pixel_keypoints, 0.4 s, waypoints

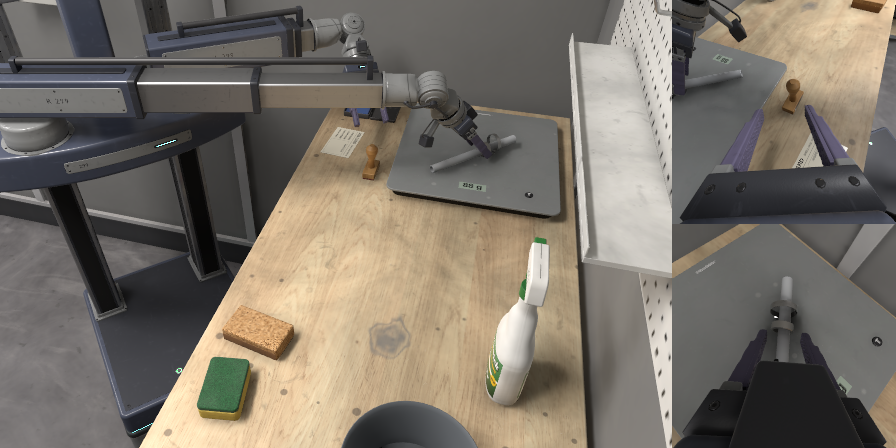R 336 -182 1342, 58 39 71, 43 59 -68, 50. L 84 -251 1369, 20 97 -16, -97 17 -19, 60. Camera 816, -1 -75 -66

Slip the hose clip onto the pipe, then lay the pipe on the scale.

R604337476627350471646372470 L523274500518346500549340500
